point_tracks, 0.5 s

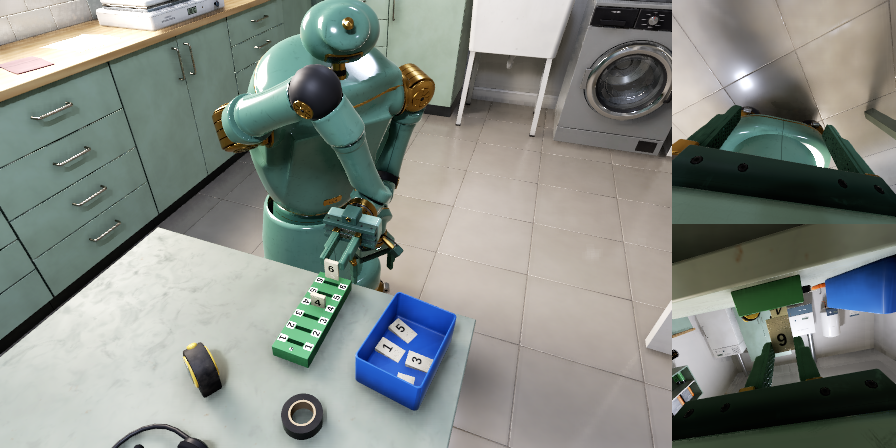R -4 68 819, -39 64 -66, 92 23 -32, 27. L 105 138 1250, 2 79 61, -88 30 -36, 110. Camera 1349, -2 -79 -61
0: (355.8, 219.0, 0.899)
1: (321.7, 255.7, 0.827)
2: (344.5, 262.0, 0.811)
10: (372.7, 238.7, 1.177)
11: (351.9, 278.4, 1.226)
12: (390.1, 263.2, 1.273)

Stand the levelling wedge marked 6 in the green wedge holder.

0: (354.7, 223.3, 0.904)
1: (322.0, 260.9, 0.833)
2: (342.2, 266.5, 0.819)
10: (372.7, 238.8, 1.177)
11: (351.8, 278.4, 1.226)
12: (390.1, 263.2, 1.273)
